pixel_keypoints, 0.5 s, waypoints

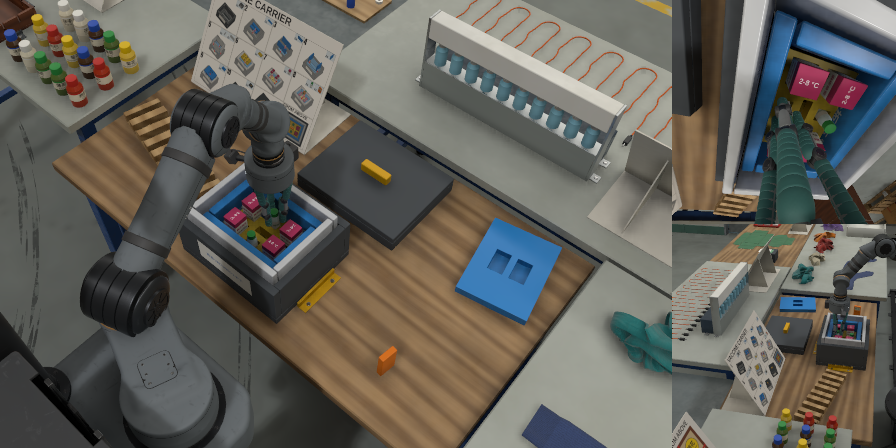R -137 -18 1549, -1 59 81, 33 76 -55, 21. Base. Camera 1345, 2 -59 -81

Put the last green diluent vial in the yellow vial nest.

R435439505436482504440499506 B500500500
